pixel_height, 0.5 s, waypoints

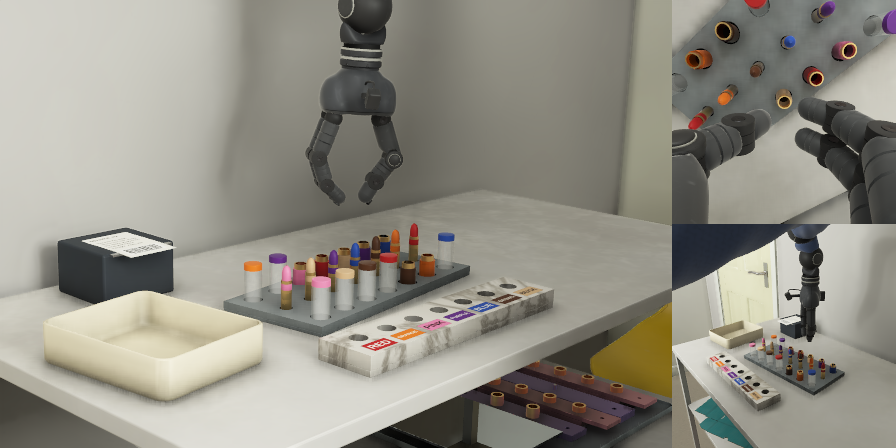R 29 335 1606, -5 100 -3, -98 -5 -19, 22, tips 0 -23 176, 15 21 178, -15 21 178. Camera 472, 1 24 97, 100 -2 0

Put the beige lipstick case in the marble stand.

R347221085502505502501t500500500i500500500m500500500
